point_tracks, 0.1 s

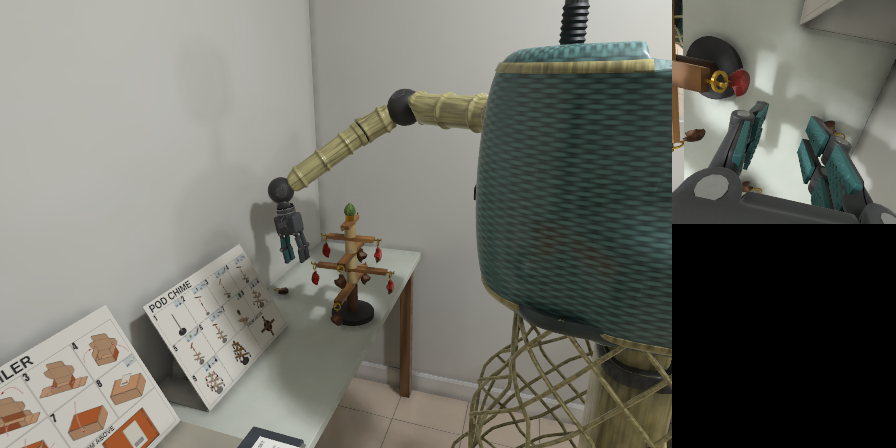R -134 109 1620, 20 95 25, -88 6 47, 47. Base. Camera 803, -4 -94 -33
0: (287.7, 221.5, 1.590)
1: (304.0, 254.7, 1.604)
2: (287.4, 255.3, 1.636)
base: (0.000, 0.000, 0.000)

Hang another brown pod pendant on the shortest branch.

0: (288.2, 223.8, 1.599)
1: (301.0, 258.5, 1.609)
2: (287.3, 256.0, 1.654)
